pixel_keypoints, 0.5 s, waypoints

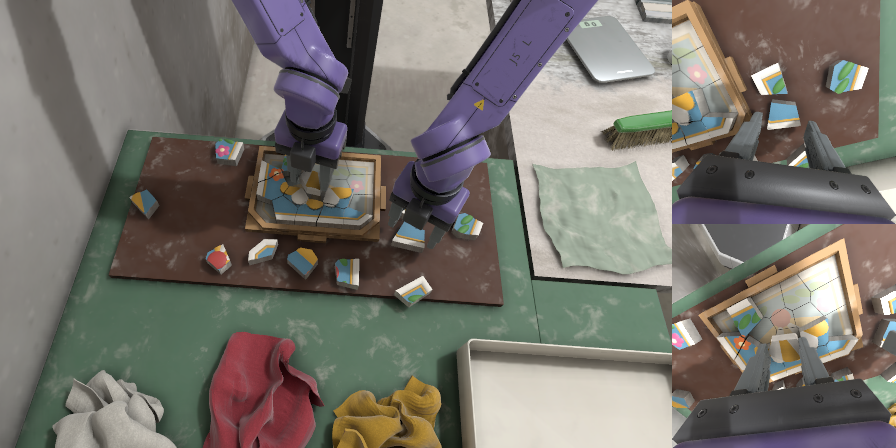R -41 -78 751, -5 47 88, 95 29 -10, 41. L 126 6 732, -5 47 88, 85 49 -21, 60. Camera 704, 5 -47 -88

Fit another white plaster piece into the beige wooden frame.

R476360508462425506491436508 L596449508600527507557490506
